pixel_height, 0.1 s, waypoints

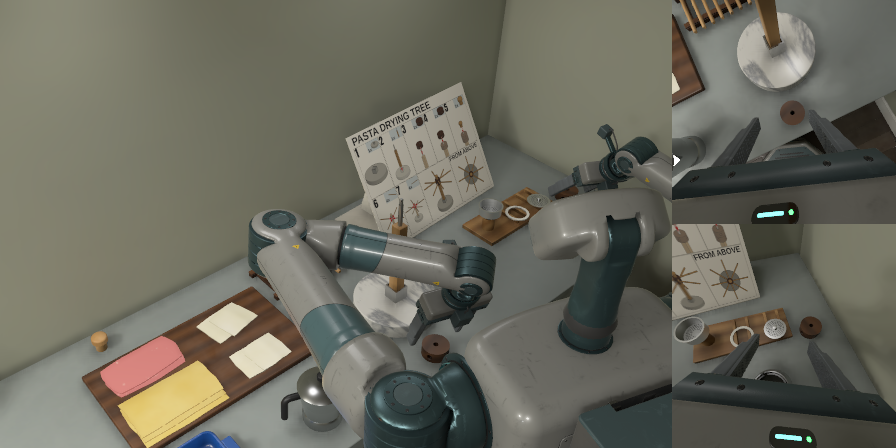R 580 1052 1497, -26 75 61, 95 9 29, 90. L 190 1066 1024, -15 93 35, 93 1 37, 90. Base. Camera 1156, 0 61 79, 100 1 0

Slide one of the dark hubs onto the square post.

R577189091498513493500 L443333087500500498500 B500501500
